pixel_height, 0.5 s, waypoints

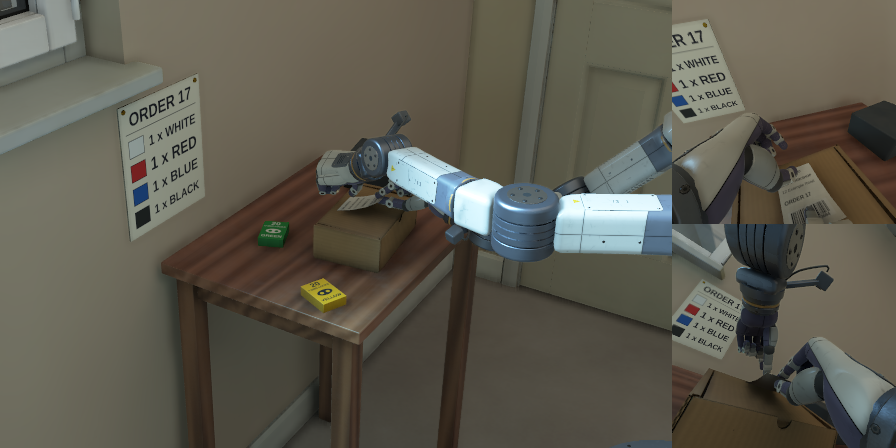R 105 818 1613, -81 44 40, -31 -89 35, 0, tips 15 41 124, 17 50 125, 6 45 63, -10 43 56, -22 42 51. L 27 813 1642, 6 85 52, 90 18 -40, 17, tips 15 -24 124, 15 -69 125, 7 -44 75, -10 -40 67, -22 -39 60. Base. Camera 927, 1 48 88, 100 -2 0

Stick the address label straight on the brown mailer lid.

R383199101500500500501t504519492i503480491m500500500r500500500l500500500 L341197087500500500501t500500500i500500500m500500500r500500500l500500500
